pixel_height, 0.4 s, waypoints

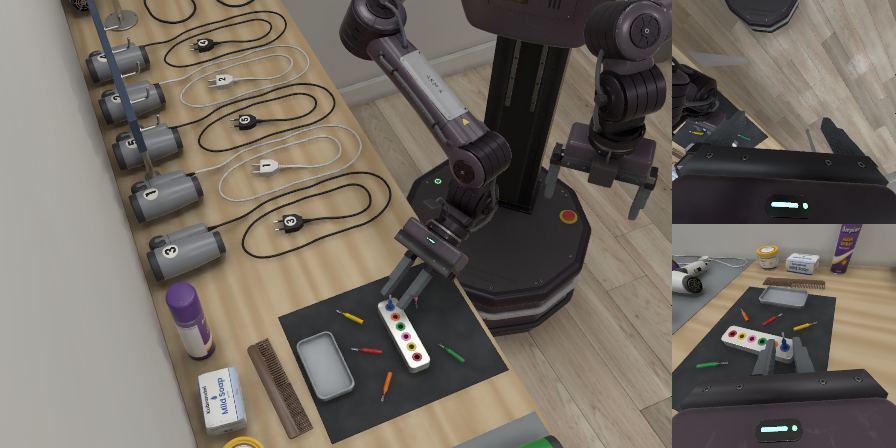R 53 1025 653, -62 50 -60, -70 0 72, 24. L 338 842 696, 0 100 0, 92 0 -38, 110. Camera 1064, -3 79 62, 100 4 0

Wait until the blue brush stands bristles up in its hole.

R398273097500500500500 L591198222500500500500
